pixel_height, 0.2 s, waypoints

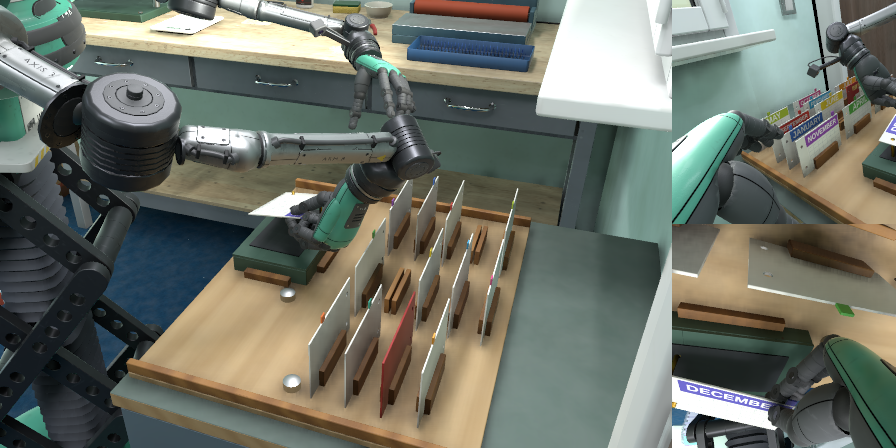R -57 482 818, -77 25 58, -2 91 -41, 0, tips 15 38 124, 24 47 125, 5 51 125, -10 43 56, -22 42 51. L 64 443 1108, -11 78 -62, -59 45 67, 96, tips 15 12 123, 21 -106 124, 4 -106 125, -13 -107 122, -28 -104 102. Base. Camera 580, 0 52 86, 100 0 0

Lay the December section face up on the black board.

R298224085500500500501t505524490i497492496m500491495r500500500l500500500 L372117137
